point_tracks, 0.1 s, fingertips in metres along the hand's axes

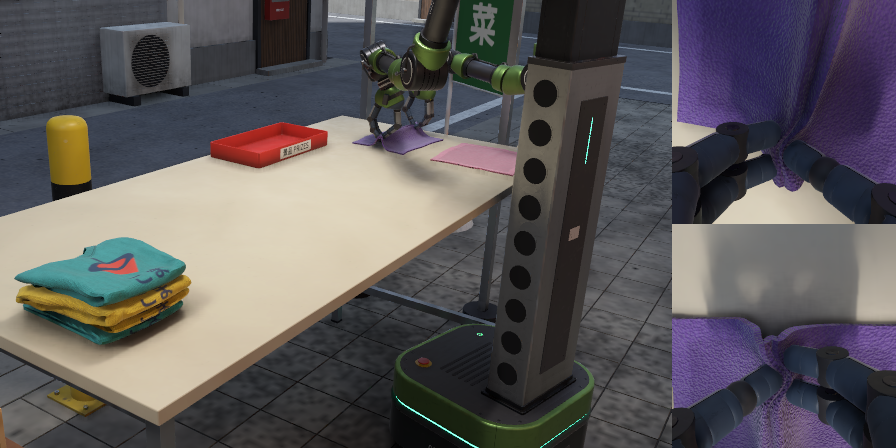R 260 -325 2495, -14 91 40, 84 32 -44, 1, tips 0 -10 143, 12 8 144, -12 8 144. L 141 -276 2347, -18 89 43, 89 33 -31, 1, tips 0 8 143, 12 -10 145, -12 -10 145. Base. Camera 603, 4 -94 -35
0: (421.7, 86.9, 2.447)
1: (412.2, 122.2, 2.500)
2: (417.8, 123.8, 2.491)
3 thumb: (0.000, -0.010, 0.143)
4 index: (0.012, 0.008, 0.144)
5 middle: (-0.012, 0.008, 0.144)
10: (389.2, 95.3, 2.296)
11: (384.3, 133.9, 2.344)
12: (377.9, 131.8, 2.351)
13 thumb: (0.000, 0.008, 0.143)
14 index: (0.012, -0.010, 0.145)
15 middle: (-0.012, -0.010, 0.145)
base: (0.000, 0.000, 0.000)

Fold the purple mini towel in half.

0: (424.7, 80.3, 2.436)
1: (412.1, 114.5, 2.493)
2: (417.4, 116.6, 2.485)
3 thumb: (0.000, 0.006, 0.135)
4 index: (0.012, -0.003, 0.139)
5 middle: (-0.012, -0.005, 0.139)
10: (393.1, 88.8, 2.283)
11: (384.4, 126.5, 2.336)
12: (378.6, 124.0, 2.342)
13 thumb: (0.000, -0.007, 0.135)
14 index: (0.012, 0.003, 0.139)
15 middle: (-0.012, 0.002, 0.140)
